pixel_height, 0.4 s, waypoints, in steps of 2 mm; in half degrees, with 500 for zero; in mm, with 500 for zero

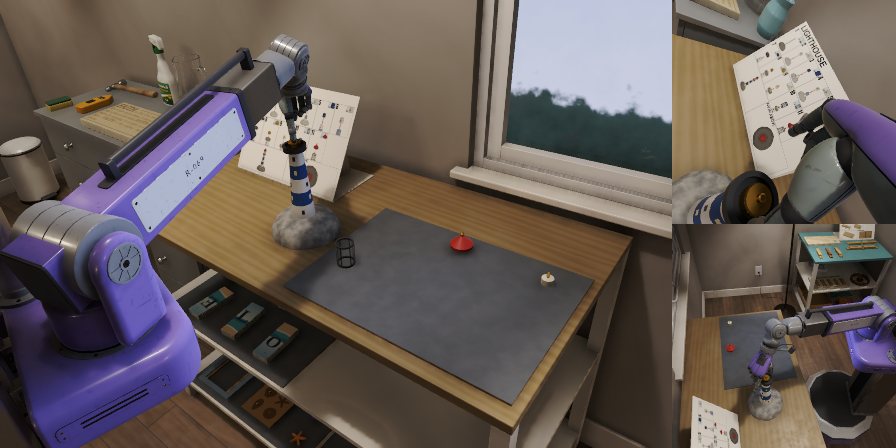R -148 486 1193, 0 100 0, -11 0 99, 62, tips 15 -8 122, 16 102 119, 6 36 87, -9 32 78, -18 32 71. Camera 1565, -5 54 84, 100 9 0

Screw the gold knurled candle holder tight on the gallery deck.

R292129539500500500477t500517492i499485498m500500499r500499499l501501500
